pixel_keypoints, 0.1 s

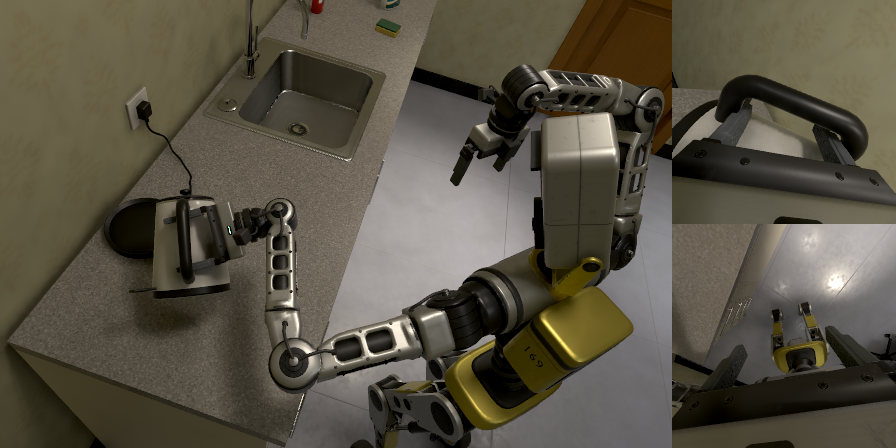R 297 -109 975, -15 62 77, 87 -29 40, 110. L -309 40 909, -96 26 -10, -26 -97 -2, 86. Camera 1010, 15 -61 -77

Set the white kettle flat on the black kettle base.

R666354500617432500664410500 L400511496330485490348581506
